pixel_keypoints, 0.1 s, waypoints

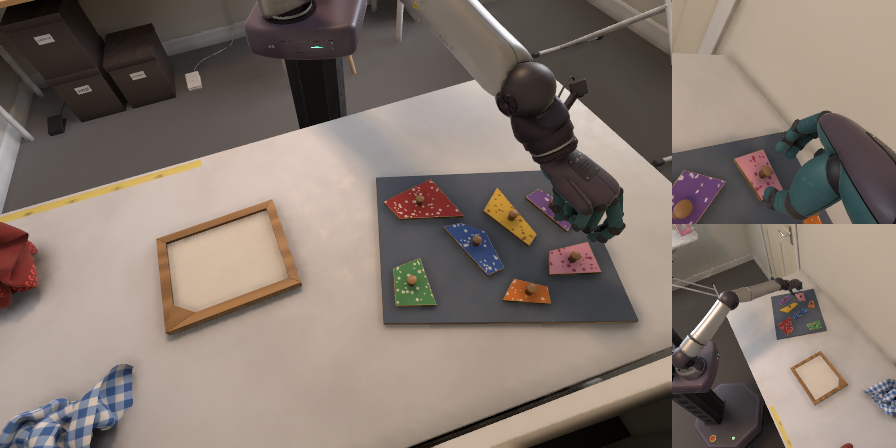R 392 -2 593, 22 67 71, 61 47 -64, 41, tips 15 19 124, 24 75 125, 6 76 125, -10 40 67, -21 39 60. Camera 614, -9 -55 -83

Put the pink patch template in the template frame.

R761450513723519510768543507t500499500i500501500m500500500r500500500l500500500
